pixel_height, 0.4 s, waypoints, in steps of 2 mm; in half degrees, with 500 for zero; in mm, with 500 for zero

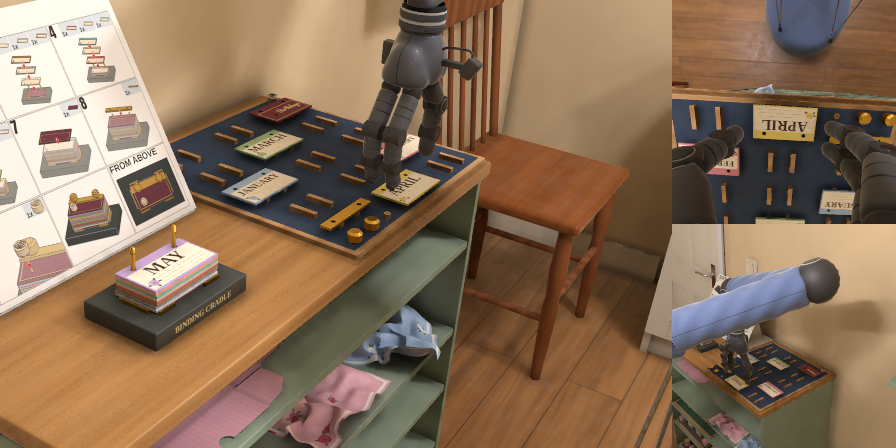R 131 484 1138, 0 100 0, -53 0 -85, 105, tips 0 -65 176, 15 63 178, -15 63 178. Camera 1346, 3 46 89, 100 -7 0

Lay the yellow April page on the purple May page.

R400177414500500500501t500500500i500500500m500500500
